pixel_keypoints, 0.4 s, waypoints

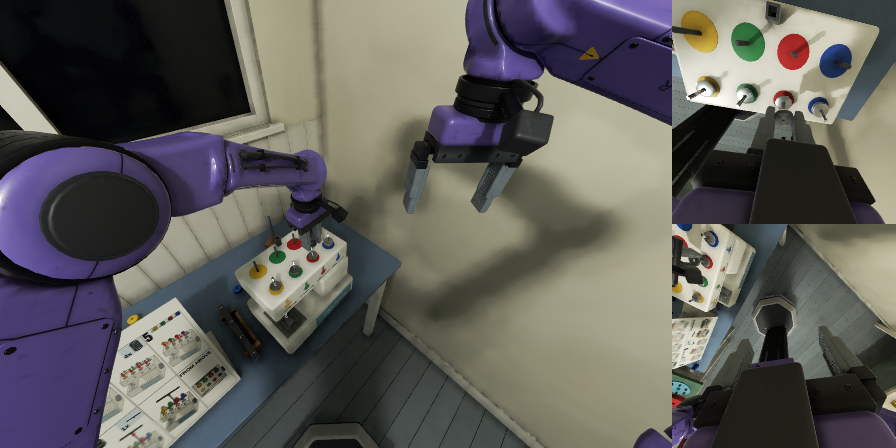R 160 -33 326, 0 73 68, 100 -2 2, 94. L -66 46 599, 0 73 68, 65 -52 55, 26. Base. Camera 1466, 0 -73 -68

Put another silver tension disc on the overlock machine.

R645334501 L471475507478524494472530518 B500500500
